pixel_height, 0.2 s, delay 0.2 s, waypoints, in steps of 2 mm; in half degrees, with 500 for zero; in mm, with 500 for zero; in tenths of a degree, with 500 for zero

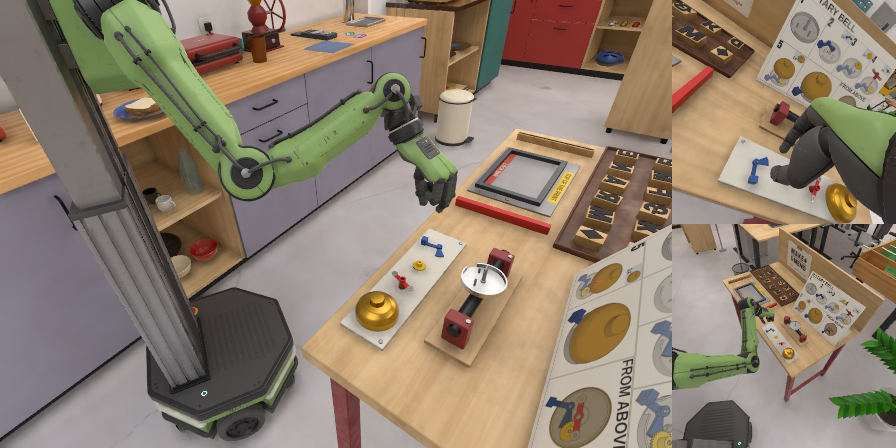R 165 439 621, 0 100 0, 70 0 -72, 11, tips 15 28 124, 15 64 125, 6 44 74, -10 40 66. Base. Camera 1416, -3 61 79, 100 5 0

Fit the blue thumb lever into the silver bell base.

R429218468499499499499t500500499i500501500m500500500r500500499 B500500500
